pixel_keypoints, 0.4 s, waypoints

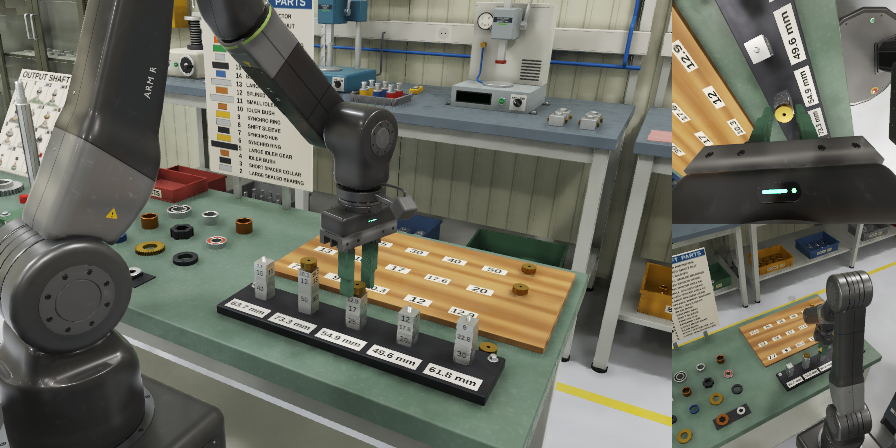R 32 87 852, -2 93 36, -73 23 -64, 32. Base. Camera 468, 2 -93 -37

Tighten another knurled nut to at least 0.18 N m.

R523472500517575509523598492 B500500500
